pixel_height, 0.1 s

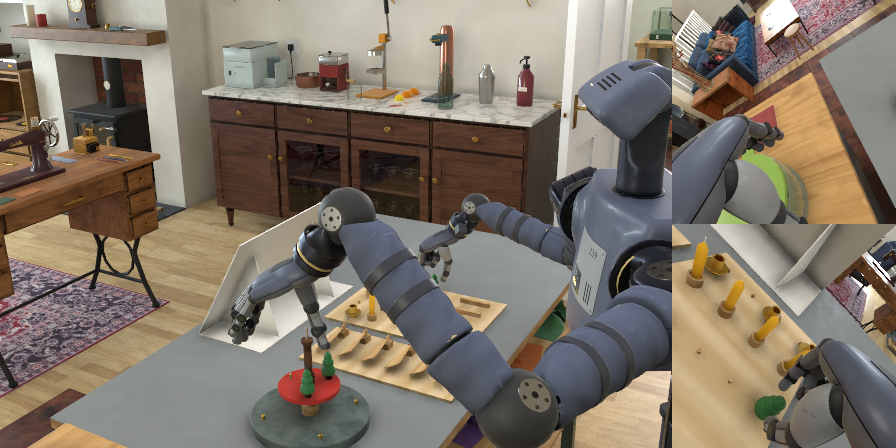R 230 868 1936, 0 100 0, -94 0 34, 19, tips 15 22 124, 15 68 126, 7 44 74, -10 40 66, -22 39 60. L -89 539 1011, 0 100 0, 94 0 -35, 96, tips 15 12 123, 21 -106 124, 4 -106 125, -13 -107 122, -28 -104 102. Base. Camera 930, -1 35 94, 100 3 0

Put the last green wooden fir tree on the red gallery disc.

R432279050500500500494t500504500i500494500m500500500r500500500l500500500 B500500500
